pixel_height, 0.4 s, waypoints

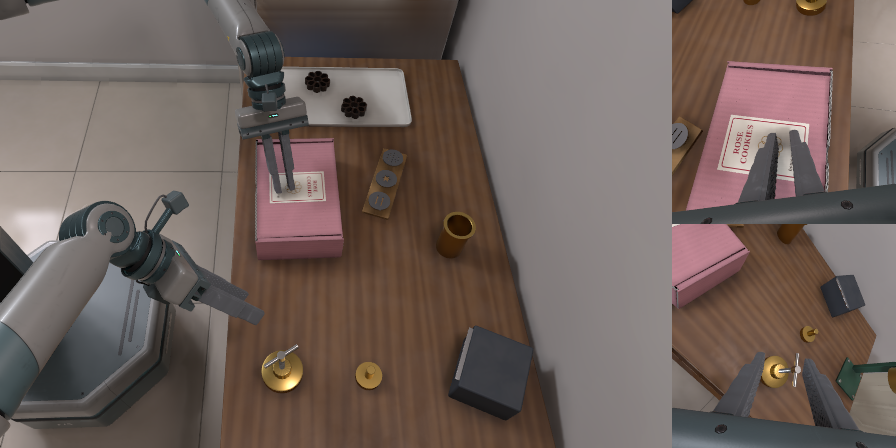R -93 774 329, 66 75 -4, 50 -48 -72, 51. L -50 859 630, 17 86 -47, -94 1 -33, 16. Base. Camera 949, 5 85 53, 100 -6 0

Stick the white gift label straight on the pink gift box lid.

R245305174 L282167128501495501503 B500500500
